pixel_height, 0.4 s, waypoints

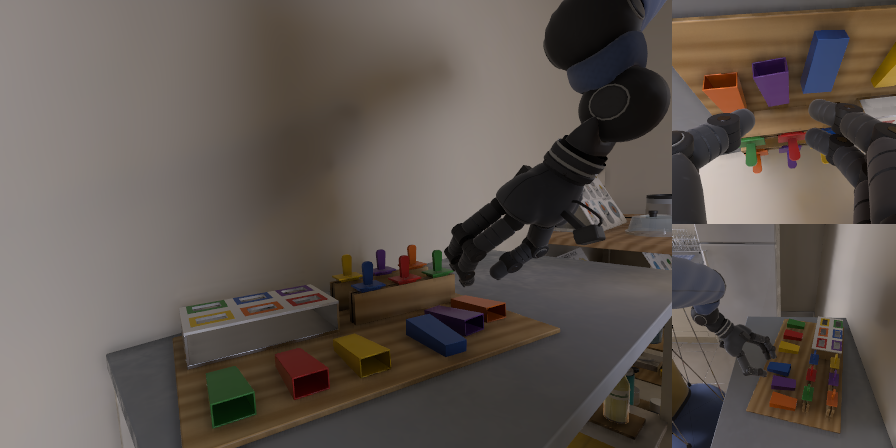R 212 137 534, -37 78 51, -90 -17 -40, 49, tips 0 -39 176, 15 32 177, -15 32 177. Camera 256, -1 11 99, 100 5 0

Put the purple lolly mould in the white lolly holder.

R493298072513502511503t500502501i500504501m500504501
